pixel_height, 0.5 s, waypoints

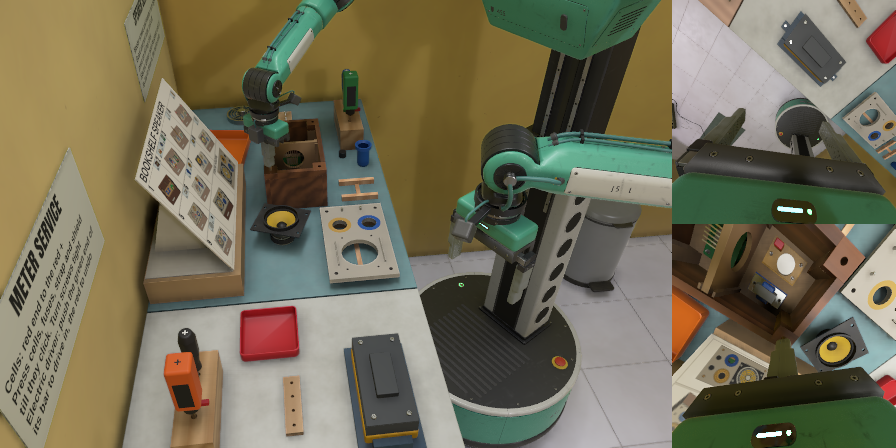R -179 816 1197, -1 100 -1, 78 0 -63, 0. L 220 629 618, 0 100 0, -60 0 80, 110. Base. Camera 963, -1 65 76, 100 1 0

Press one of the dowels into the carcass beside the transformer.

R270167125500500500500 L483271333 B500500500
